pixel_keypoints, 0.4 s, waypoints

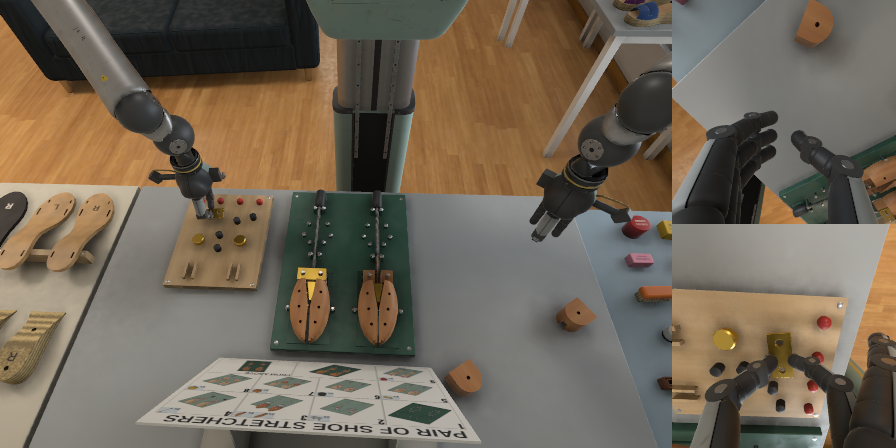R -305 -37 933, 3 57 82, -7 -82 57, 10, tips 0 -16 144, 23 94 136, 0 12 146, -23 97 134. L 404 11 756, 3 57 82, -68 62 -40, 15, tips 0 17 145, 23 -16 147, 0 -15 147, -23 -15 147. Base. Camera 775, -2 -57 -82

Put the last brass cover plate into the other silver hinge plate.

R364408435380468445381457439t500511496i500494504m500483493r500493505 L733447501701513502707500499t500500500i500500500m500500500r500499500 B500499500
